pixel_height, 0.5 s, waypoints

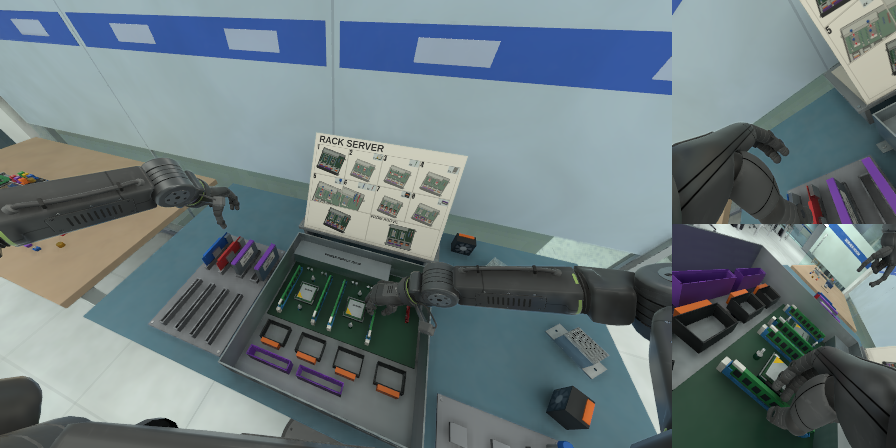R 115 586 246, 1 100 0, -94 1 33, 16, tips 13 27 105, 21 57 107, 5 53 106, -9 34 55, -18 33 50. L -289 421 438, 0 100 0, -8 0 -100, 58, tips 13 -4 105, 20 -75 105, 6 -74 105, -8 -34 56, -18 -33 50. Base. Camera 636, 0 72 69, 100 0 0

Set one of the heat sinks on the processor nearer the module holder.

R379308063500500500497t500500500i498494498m500499499r500500500l500500500 L228214216500500500501t500500500i500500500m500500500r500500500l500500500 B500500500
